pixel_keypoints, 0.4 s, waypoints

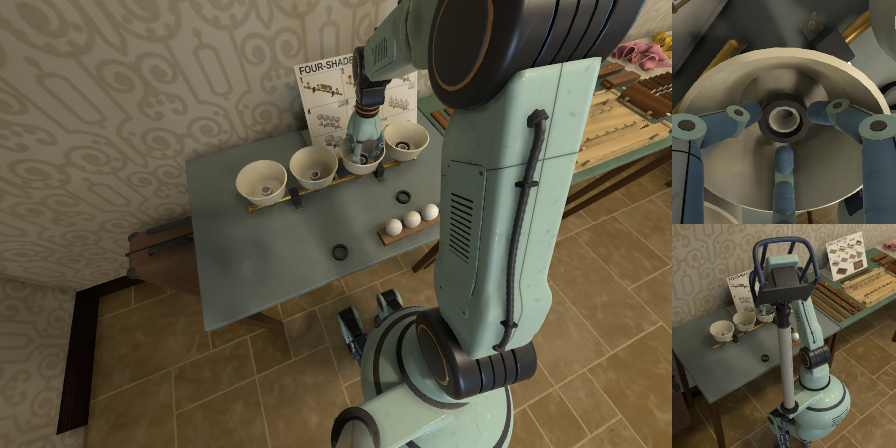R 77 -211 690, 0 48 88, 63 68 -37, 45, tips 0 -30 146, 26 16 146, -26 15 147. Base. Head -22 62. Camera 625, 0 -47 -88

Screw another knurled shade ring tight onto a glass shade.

R528346500512397482536397518t500497500i502501500m498501500 B500500500
